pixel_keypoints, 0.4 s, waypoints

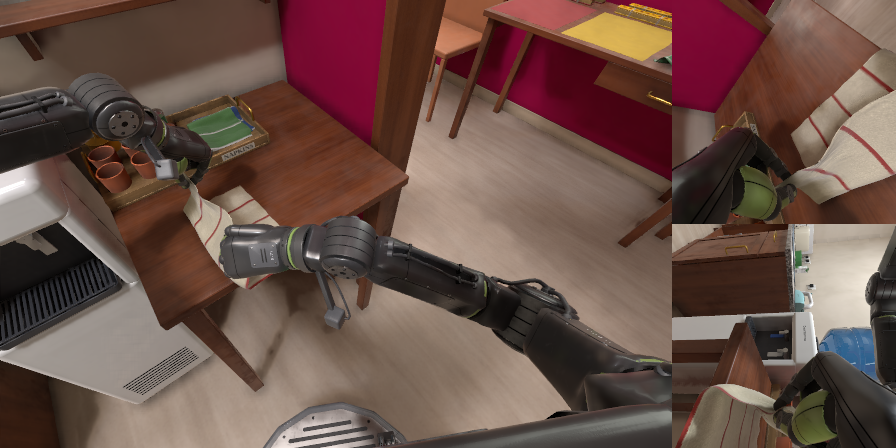R -164 46 534, -46 -10 88, -88 19 -44, 0, tips 11 39 123, 18 49 123, 6 45 63, -10 43 56, -22 41 51. L -288 -83 618, -37 53 77, -65 44 -61, 0, tips 15 -40 124, 17 -54 125, 6 -45 63, -10 -43 56, -22 -42 51. Base. Head -8 52. Camera 535, 0 -61 -79

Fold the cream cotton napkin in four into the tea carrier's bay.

R443555558423538540412540538t505512496i501493497m500500500r500500500l501499501 L383375568364441538373438540t501489496i501510496m500500500r500500500l500500500 B500500500 E500500
